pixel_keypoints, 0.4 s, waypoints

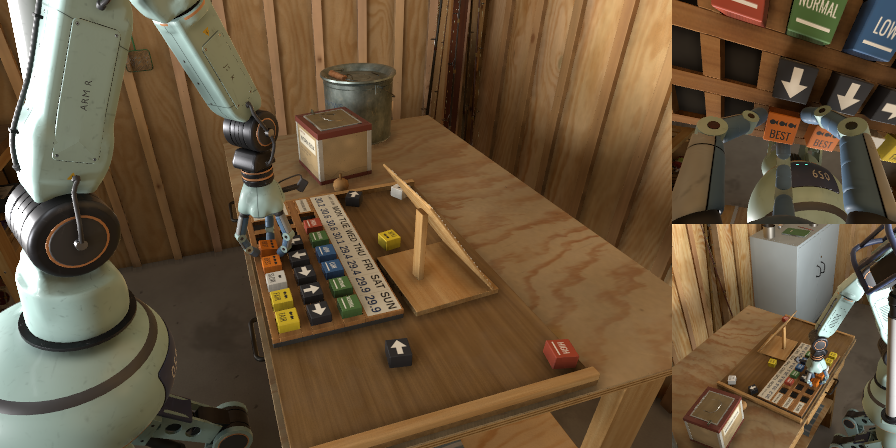R -139 45 947, 5 85 52, 0 52 -85, 42, tips 0 -30 147, 26 15 147, -24 13 147. Base. Camera 586, -4 -85 -53

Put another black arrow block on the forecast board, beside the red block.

R424454500434517503430545497t500498500i502500500m497503500 B500500500
